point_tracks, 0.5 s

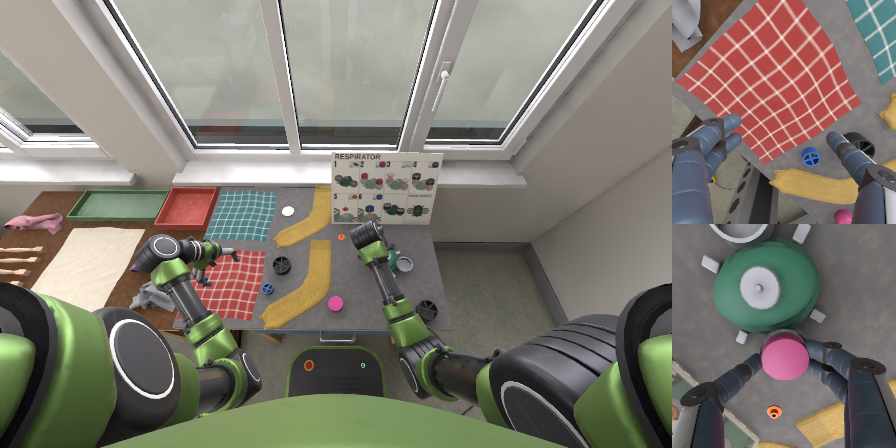R 123 103 913, 1 54 84, -48 74 -47, 43, tips 0 -30 145, 12 30 147, -12 29 147. L -380 151 792, 0 54 84, 71 -59 38, 93, tips 0 56 145, 12 -54 146, -12 -54 146. Base. Head 0 57. Camera 1633, 0 -54 -84
0: (371.0, 234.3, 0.812)
1: (370.5, 243.6, 0.928)
2: (363.7, 256.6, 0.898)
3: (0.000, -0.030, 0.145)
4: (0.012, 0.030, 0.147)
5: (-0.012, 0.029, 0.147)
10: (203.8, 252.9, 0.691)
11: (235.1, 257.7, 0.814)
12: (204.8, 280.3, 0.770)
13: (0.000, 0.056, 0.145)
14: (0.012, -0.054, 0.146)
15: (-0.012, -0.054, 0.146)
base: (0.000, 0.000, 0.000)
head: (0.002, 0.999)

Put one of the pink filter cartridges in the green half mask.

0: (371.2, 233.6, 0.808)
1: (369.8, 244.5, 0.920)
2: (364.6, 254.5, 0.898)
3: (0.000, -0.022, 0.144)
4: (0.012, 0.022, 0.145)
5: (-0.012, 0.022, 0.145)
10: (203.8, 252.9, 0.691)
11: (235.2, 257.6, 0.814)
12: (204.7, 280.3, 0.770)
14: (0.012, -0.055, 0.146)
15: (-0.012, -0.055, 0.146)
